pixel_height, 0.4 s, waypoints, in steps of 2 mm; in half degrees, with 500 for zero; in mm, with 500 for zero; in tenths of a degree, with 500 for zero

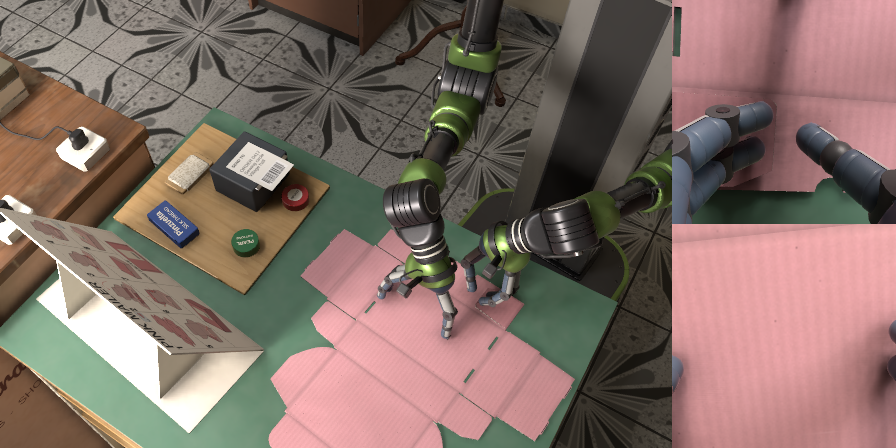R 101 1170 583, -19 96 -19, -77 -3 63, 121, tips 0 -69 145, 12 68 146, -12 69 146. L 221 1156 613, -27 94 -22, -77 -7 64, 15, tips 0 16 145, 12 -15 147, -12 -18 146. Base. Camera 1989, -3 83 55, 100 4 0

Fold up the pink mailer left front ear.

R414311402501500500485t500502502i500500500m500490504 L484288424512503511498t500501500i500500500m500504501 B500500500
